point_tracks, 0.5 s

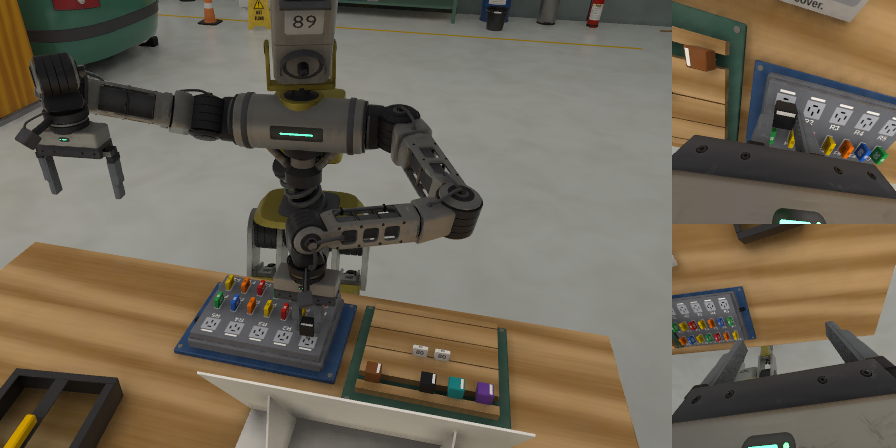R -449 -64 956, -1 84 55, -99 -8 9, 110. L -52 188 997, -1 84 54, -98 -12 17, 27. Base. Camera 790, 1 -84 -55
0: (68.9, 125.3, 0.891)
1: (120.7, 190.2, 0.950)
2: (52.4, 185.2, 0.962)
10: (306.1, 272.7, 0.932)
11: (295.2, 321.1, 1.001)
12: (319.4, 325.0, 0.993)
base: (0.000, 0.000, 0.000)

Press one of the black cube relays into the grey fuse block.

0: (69.0, 125.0, 0.890)
1: (120.9, 189.9, 0.950)
2: (52.5, 184.9, 0.962)
10: (305.7, 276.6, 0.938)
11: (301.4, 325.5, 1.005)
12: (311.7, 327.4, 1.001)
